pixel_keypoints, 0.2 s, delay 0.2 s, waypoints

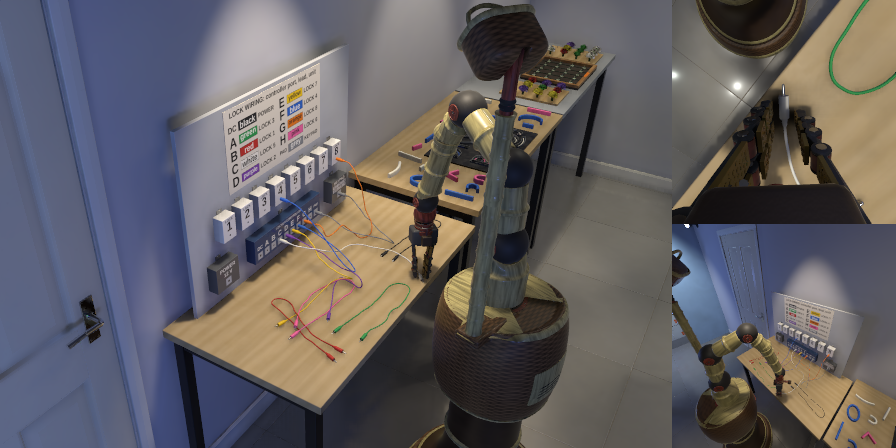R 297 166 2407, 0 88 48, -98 8 -16, 26. Base. Camera 1453, 1 -84 -54

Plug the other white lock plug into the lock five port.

R585527501589570501577572501 B500500500
